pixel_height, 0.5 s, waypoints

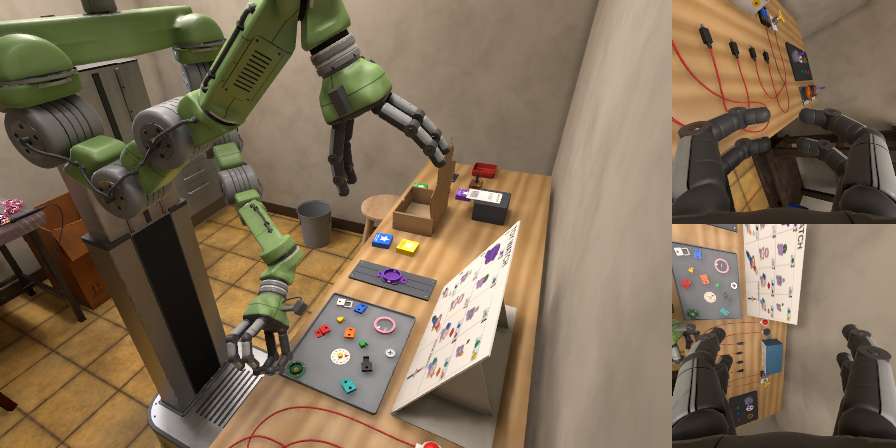R 64 223 497, 42 90 -9, 84 -42 -35, 126, tips 18 -74 147, 18 74 147, -18 74 147, -18 -74 147. L -182 601 448, -14 42 -90, -50 -81 -30, 28, tips 18 22 130, 18 -22 131, -18 -22 131, -18 22 131. Base. Camera 748, -3 53 85, 100 5 0

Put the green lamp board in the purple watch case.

R388167526 L257360147506553445501t500500500i500499500m500499500r500500500 B500500500
